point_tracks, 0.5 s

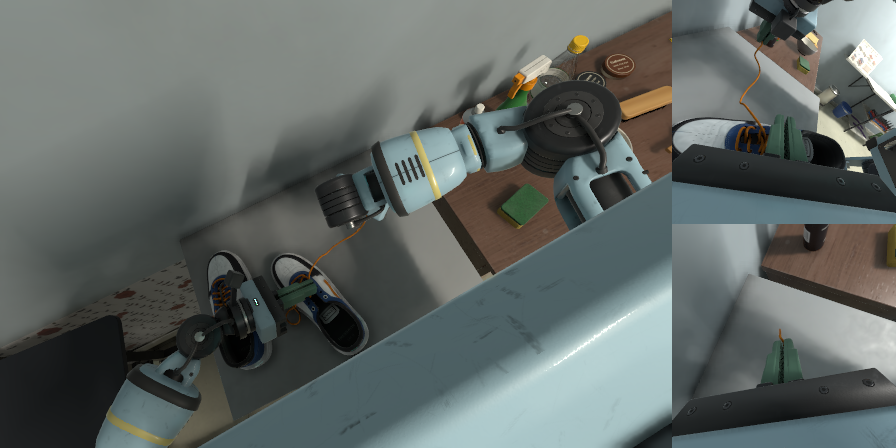R 84 -67 698, 36 -15 92, 85 45 -27, 3. L -54 126 629, 84 -29 45, 53 57 -63, 3. Base. Camera 744, -11 -33 -94
0: (357.0, 196.2, 0.587)
1: (368.8, 190.2, 0.701)
2: (378.1, 194.6, 0.695)
10: (249.2, 312.3, 0.576)
11: (310.6, 290.9, 0.622)
12: (305.0, 282.8, 0.637)
base: (0.000, 0.000, 0.000)

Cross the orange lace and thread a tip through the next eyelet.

0: (375.8, 186.9, 0.564)
1: (372.4, 182.0, 0.682)
2: (384.7, 183.1, 0.678)
10: (249.2, 312.3, 0.576)
11: (310.9, 291.2, 0.621)
12: (304.8, 282.4, 0.637)
